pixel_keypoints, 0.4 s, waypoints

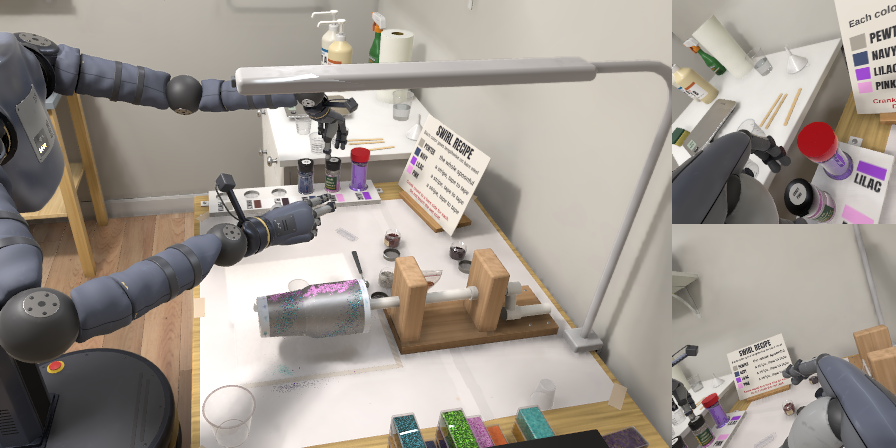R -70 -33 1120, 9 -17 98, 97 -20 -12, 96, tips 15 -11 123, 23 104 125, 6 104 126, -10 40 77, -21 38 80. L -5 -199 1510, 0 84 54, -41 49 -77, 59, tips 15 -10 124, 24 -84 126, 6 -84 125, -10 -40 66, -22 -39 60. Base. Camera 811, 3 -83 -56

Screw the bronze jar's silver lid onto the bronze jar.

R454487502436483502492465502t500504500i500495500m500497500r500500490l499501480 L497324499491396499503379499t500501500i500499500m500499501r500499499l500500500 B500500500
